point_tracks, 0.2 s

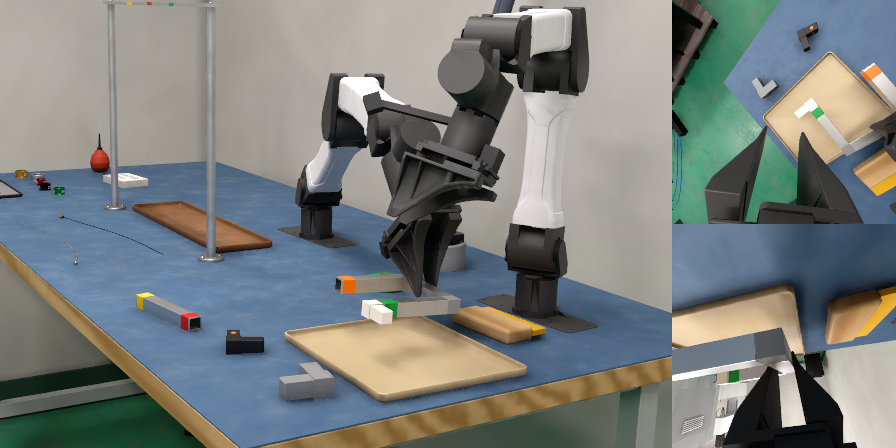R 124 91 1434, 24 85 -46, 90 -2 44, 20. L 81 -16 1267, -39 92 -3, 39 19 90, 42. Camera 446, 2 -98 -21
0: (399.7, 215.2, 1.489)
1: (410.4, 288.4, 1.425)
2: (434.8, 287.1, 1.443)
10: (437.2, 121.9, 1.270)
11: (407.7, 215.3, 1.295)
12: (391.3, 205.1, 1.239)

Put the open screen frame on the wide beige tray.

0: (403.0, 220.4, 1.480)
1: (418.0, 293.6, 1.417)
2: (436.3, 292.3, 1.430)
10: (440.6, 121.9, 1.267)
11: (411.1, 215.6, 1.291)
12: (395.4, 205.6, 1.235)
